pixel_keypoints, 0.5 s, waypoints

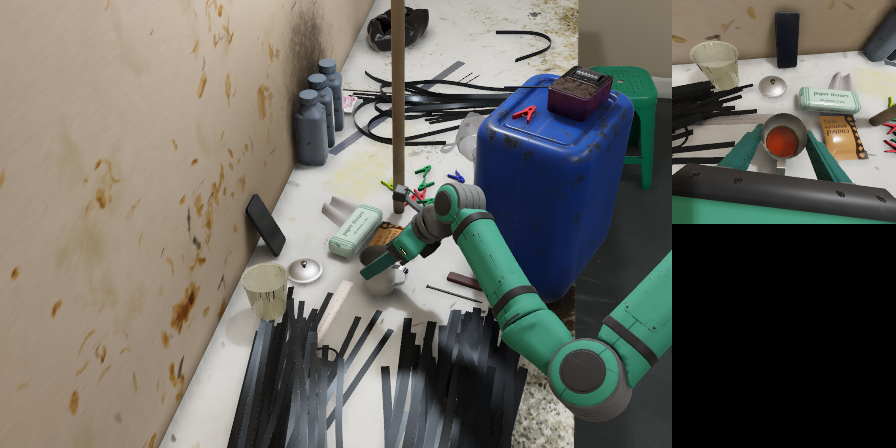R 87 76 1608, -49 40 78, 55 -54 63, 74. Camera 1141, -5 -78 -63

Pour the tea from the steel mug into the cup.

R573514494529566496551530492
